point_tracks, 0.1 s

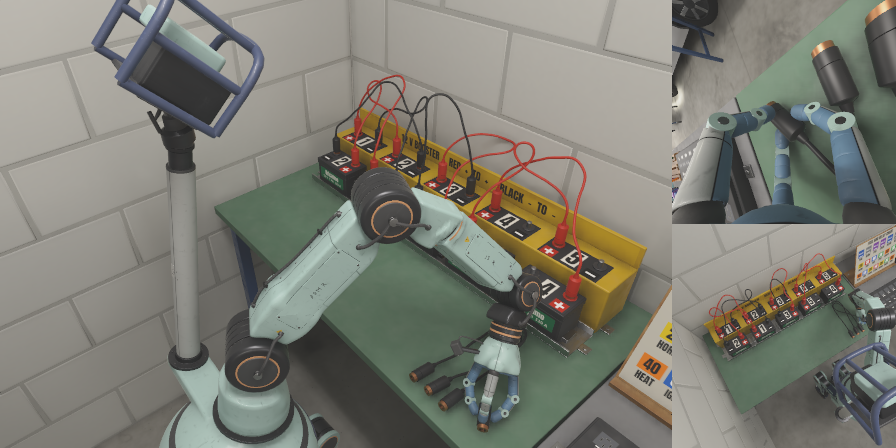R 293 372 1018, -24 97 2, 37 7 93, 23, tips 0 -20 146, 18 8 145, -18 8 145. Base. Camera 949, -5 -79 -61
0: (498.6, 352.9, 1.015)
1: (482.4, 414.7, 0.998)
2: (484.7, 408.9, 1.038)
3: (0.000, -0.020, 0.146)
4: (0.018, 0.008, 0.145)
5: (-0.018, 0.008, 0.145)
base: (0.000, 0.000, 0.000)

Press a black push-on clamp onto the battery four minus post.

0: (500.9, 339.7, 0.994)
1: (485.2, 400.8, 0.991)
2: (486.8, 396.3, 1.017)
3: (0.000, -0.009, 0.141)
4: (0.004, 0.000, 0.137)
5: (-0.004, 0.000, 0.137)
